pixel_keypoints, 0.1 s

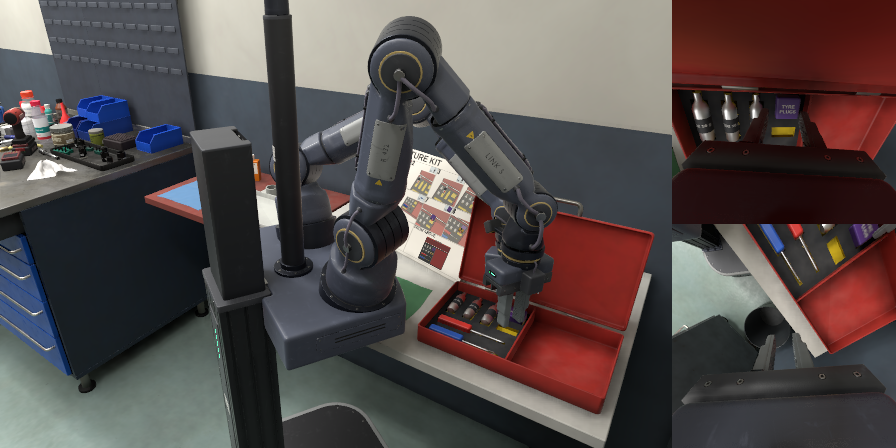R 318 168 901, 2 89 45, 92 -20 34, 24. L 409 175 1144, 14 92 36, 80 10 -59, 44. Base. Camera 741, -2 -89 -45

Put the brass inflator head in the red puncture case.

R682551500 L659524511674597510647590509 B500500500
